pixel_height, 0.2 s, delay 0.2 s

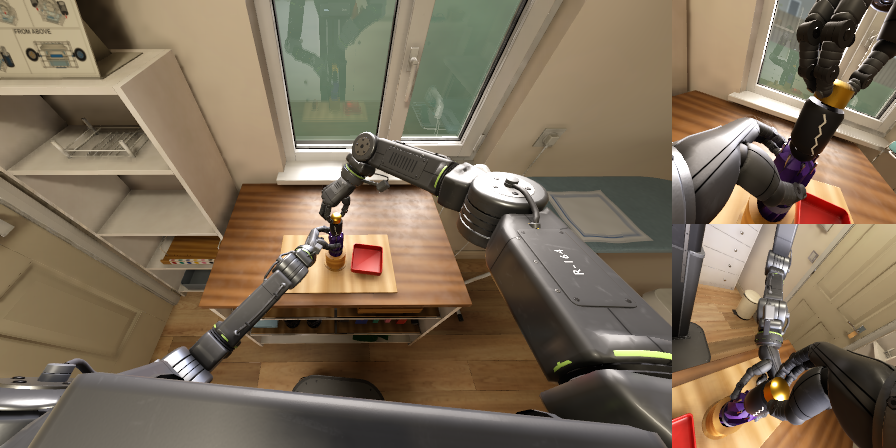R 0 492 410, 0 100 -1, -90 0 -44, 24, tips 12 21 104, 20 57 105, 6 56 106, -8 36 47, -18 35 43. L -7 599 410, 79 50 35, 40 0 -92, 41, tips 13 -10 104, 20 -63 106, 5 -64 105, -8 -36 47, -18 -35 43. Base. Head 5 52. Camera 761, 0 79 61, 100 0 0

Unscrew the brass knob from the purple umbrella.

R335215269500601499507t501496500i500505500m500505500r500499501l500500500 L333237162500500500485t503471493i498515497m500512496r500501501l500500500 B500500500
